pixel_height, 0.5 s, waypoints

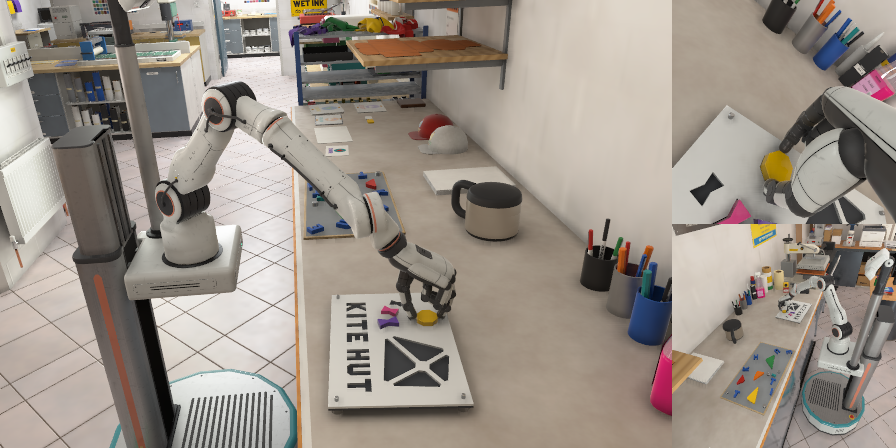R 182 717 1027, 1 100 0, 100 -1 -2, 27, tips 21 33 176, 22 98 178, 9 64 89, -15 61 79, -31 59 72. Base. Camera 764, -2 43 90, 100 4 0

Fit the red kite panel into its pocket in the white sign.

R427310049500500500507t500495500i500507500m500498509r500498508l501498505 B500500500
